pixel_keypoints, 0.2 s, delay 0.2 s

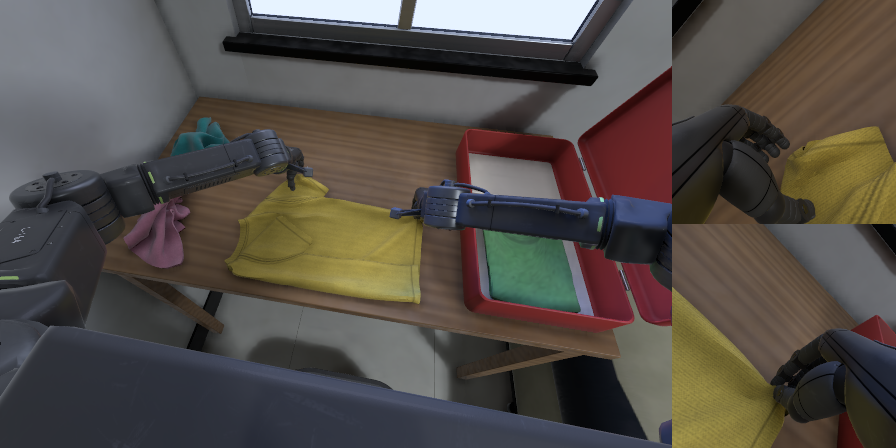R 187 -17 693, 0 53 85, 17 -84 52, 0, tips 13 43 100, 18 50 106, 2 48 105, -11 43 103, -23 44 92. L -102 -120 750, 1 52 85, -17 84 -51, 52, tips 12 -7 104, 18 -72 105, 3 -72 105, -11 -72 102, -24 -74 92. Base. Head 10 58. Camera 611, 0 -53 -85

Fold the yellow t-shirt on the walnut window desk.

Rt505526482i499477490m502489495r500500500l500500500 L451385511454452511461423506t500499500i500500500m500501500r500501500l501501500 B500500500 E499500
